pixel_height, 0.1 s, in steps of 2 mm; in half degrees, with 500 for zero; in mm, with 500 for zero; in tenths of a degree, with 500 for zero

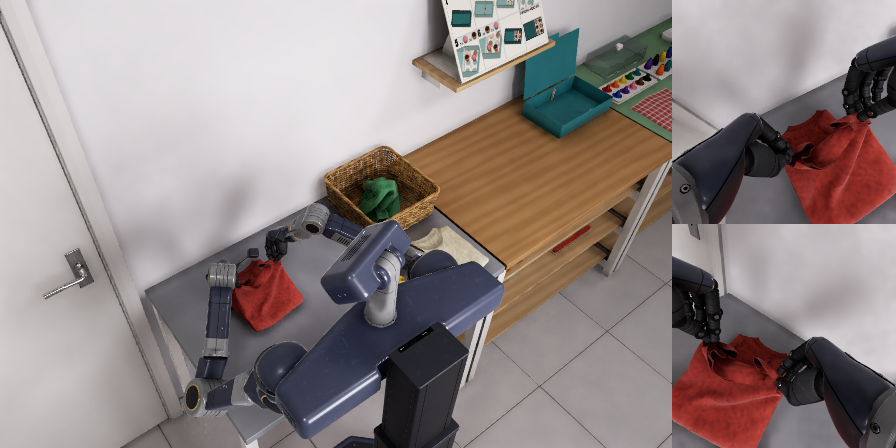R -188 1459 1231, -18 96 -23, -72 3 69, 0, tips 16 44 122, 20 59 126, 3 57 125, -12 52 121, -28 54 109. L -297 1458 1139, 25 96 15, 58 -3 -81, 0, tips 15 -46 123, 21 -51 126, 6 -49 125, -13 -47 122, -28 -49 110. Base. Camera 2389, 0 73 69, 100 0 0

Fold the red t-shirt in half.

R271257459499503502500t503526486i499480492m501490495r500500500l500499500 L232281459501497499500t505470483i497521490m499509495r500500500l500500500 B500500500
